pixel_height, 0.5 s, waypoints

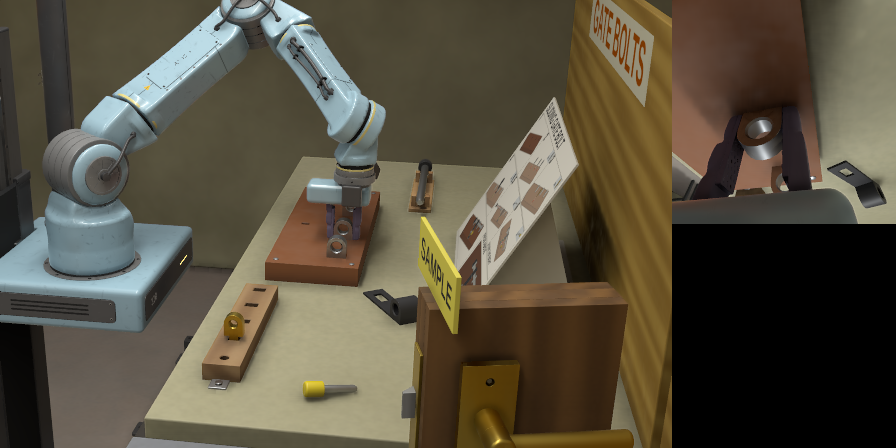R 41 566 1519, 0 100 0, 99 0 -13, 32. Camera 610, 1 34 94, 100 -2 0

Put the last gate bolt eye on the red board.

R352231045500500500515
